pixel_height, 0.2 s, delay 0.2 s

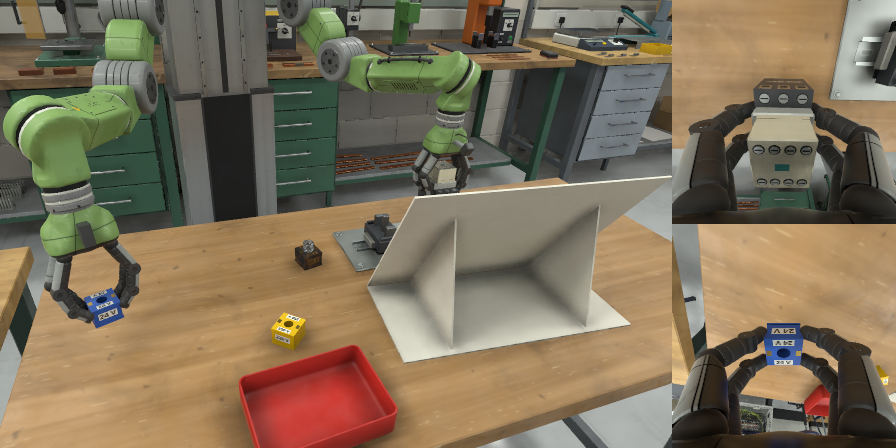R -329 457 532, 14 97 -17, 76 0 65, 34, tips 18 -25 146, 18 25 146, -18 24 146, -18 -26 146. L 253 453 962, 0 100 0, -95 0 -32, 49, tips 18 31 146, 18 -34 146, -18 -34 146, -18 31 146. Base. Camera 536, 2 50 86, 100 -4 0

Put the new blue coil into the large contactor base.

R146265119501506500485t500520493i500471489m500472489r500529488 L437186084500500500485t500467486i500548477m500548477r500454477
